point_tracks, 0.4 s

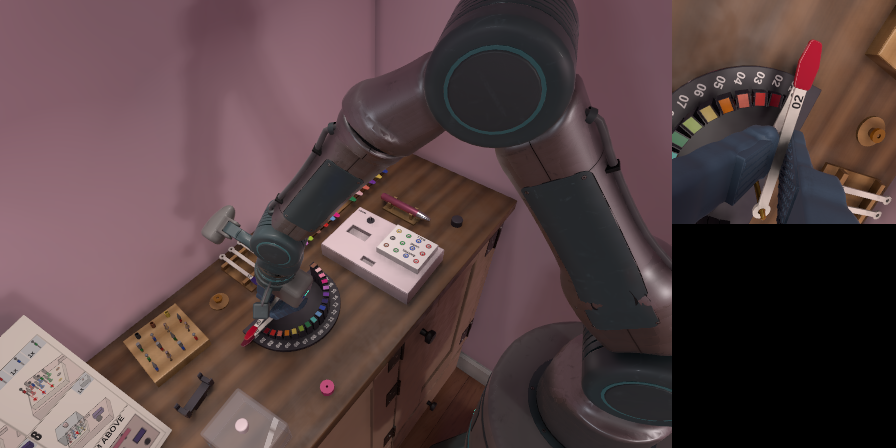R -123 153 835, -19 57 80, -84 -51 16, 7. Camera 768, -6 -68 -73
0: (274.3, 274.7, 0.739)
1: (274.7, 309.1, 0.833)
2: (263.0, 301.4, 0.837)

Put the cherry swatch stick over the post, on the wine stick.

0: (275.1, 278.8, 0.747)
1: (275.0, 312.2, 0.841)
2: (264.4, 305.1, 0.845)
